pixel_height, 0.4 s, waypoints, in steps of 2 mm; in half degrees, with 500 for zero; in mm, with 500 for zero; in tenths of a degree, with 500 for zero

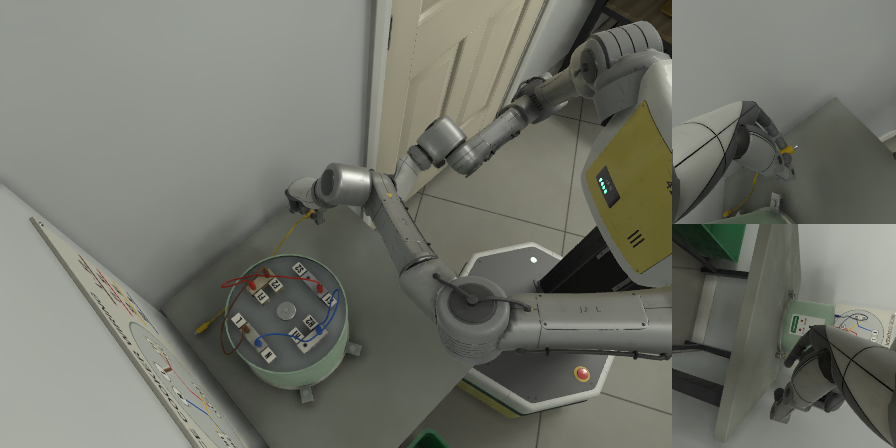R 47 1020 578, -85 52 10, -12 -1 -99, 22, tips 15 24 122, 17 78 124, 7 47 80, -11 43 71. L -82 991 515, -6 98 -19, 74 -8 -67, 0, tips 18 -40 122, 19 -63 123, 7 -49 67, -11 -47 60. Base. Camera 1820, -2 90 45, 100 2 0

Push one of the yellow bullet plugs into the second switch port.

R363196400500500500501t500500500i500500500m500500500r500500500 L286203463463494534501t500493497i501506497m500501501r500500500 B500500500
